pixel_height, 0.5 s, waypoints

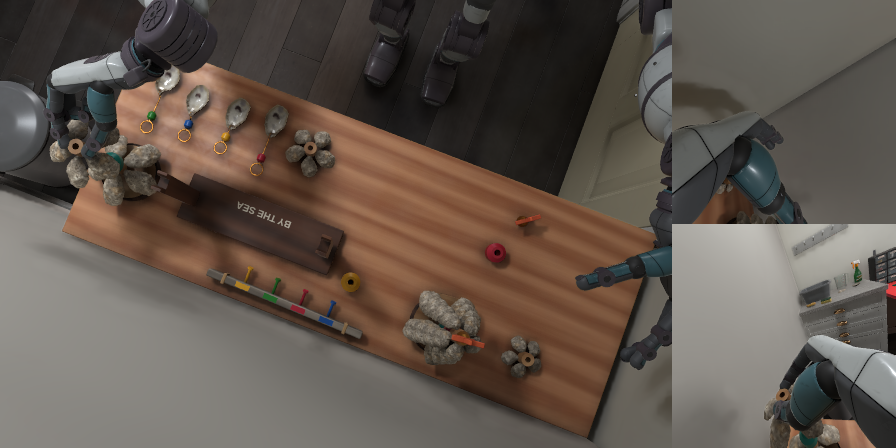R -407 908 196, -33 58 -74, -91 0 41, 8, tips 22 38 153, 24 77 154, 9 55 79. L 383 832 -69, -80 14 -58, -59 -29 75, 119, tips 21 14 152, 30 -130 154, 6 -130 154. Base. Camera 1166, 0 100 8, 100 0 0

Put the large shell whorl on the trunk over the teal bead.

R091149202500500500492t501511497i501490497m500500500 Li500500500m500500500 B500500500
